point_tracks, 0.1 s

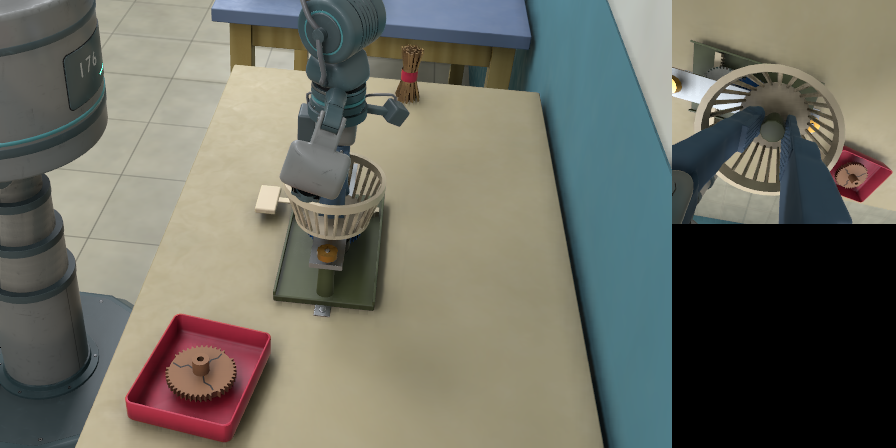R -5 -23 1118, -5 80 60, -9 59 -80, 25. Camera 771, 5 -80 -60
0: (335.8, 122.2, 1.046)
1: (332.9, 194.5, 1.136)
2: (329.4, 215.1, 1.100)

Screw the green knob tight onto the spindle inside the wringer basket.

0: (335.4, 122.3, 1.045)
1: (332.0, 199.7, 1.126)
2: (329.6, 208.8, 1.110)
